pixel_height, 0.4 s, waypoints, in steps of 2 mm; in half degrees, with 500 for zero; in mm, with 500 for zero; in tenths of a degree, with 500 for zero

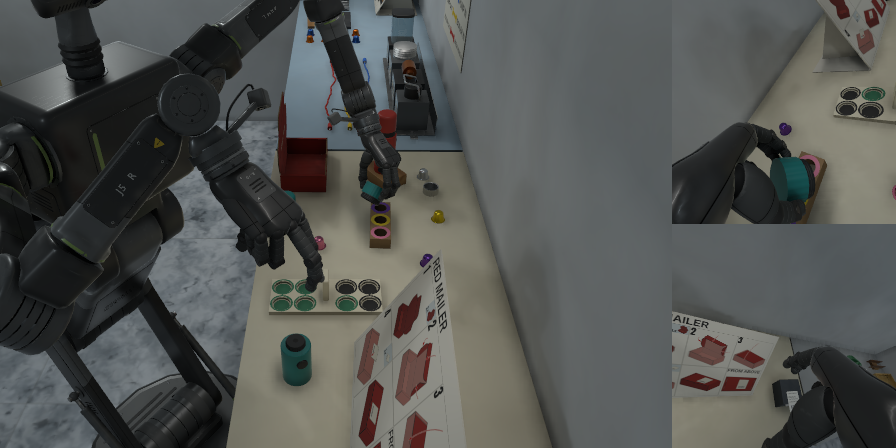R -73 521 595, 0 100 0, 83 0 -56, 96, tips 15 -12 123, 24 105 124, 6 106 125, -10 40 66, -22 39 59. L 97 850 1233, -13 98 -15, -73 1 69, 50, tips 15 -13 125, 24 -77 125, 6 -79 126, -10 -43 56, -22 -42 51. Base. Camera 1778, 0 61 79, 100 0 0

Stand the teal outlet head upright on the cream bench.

R276259629t500500500i499500500m500500500r500500500l500500500 L353191455475496524485t502470493i499514498m500515496r500500500l500500500 B500500500
